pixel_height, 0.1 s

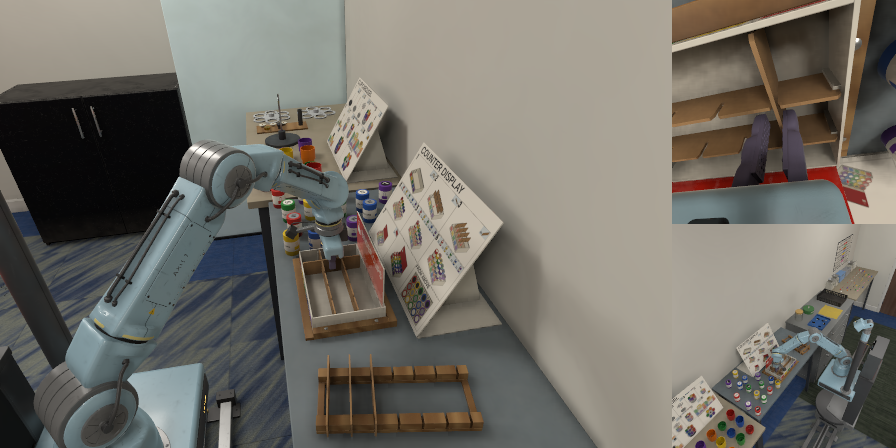R -38 653 899, 1 100 0, -18 0 98, 15. Base. Camera 694, -2 52 85, 100 4 0

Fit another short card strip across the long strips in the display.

R330256048500500500500 B500500500
